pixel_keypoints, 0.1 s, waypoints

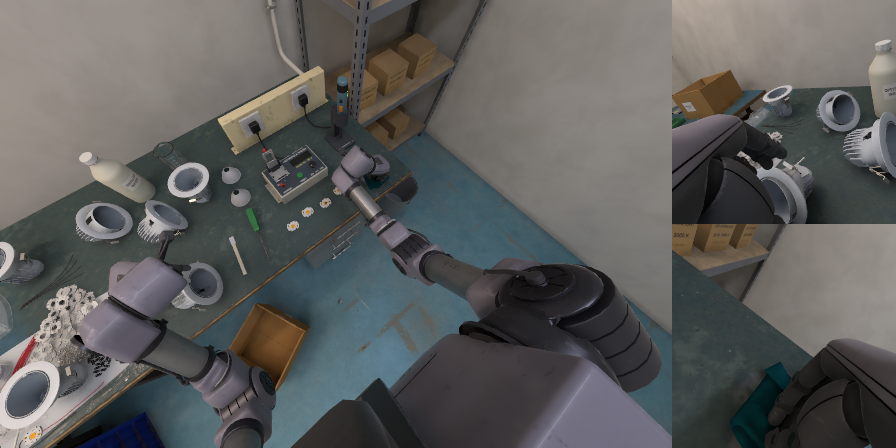R 139 -191 875, 2 35 94, 78 -59 20, 3, tips 15 38 125, 21 56 125, 5 56 125, -12 56 122, -30 57 110. L -419 106 527, -15 12 98, 99 -1 15, 96, tips 15 12 123, 26 -105 124, 5 -106 125, -16 -106 122, -40 -102 103. Base. Camera 1526, 0 -36 -93

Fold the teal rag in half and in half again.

R539397502531429500538422503t500499500i500502500m500502500r499501500l499501500 L280572498349564498295566499 B500500500
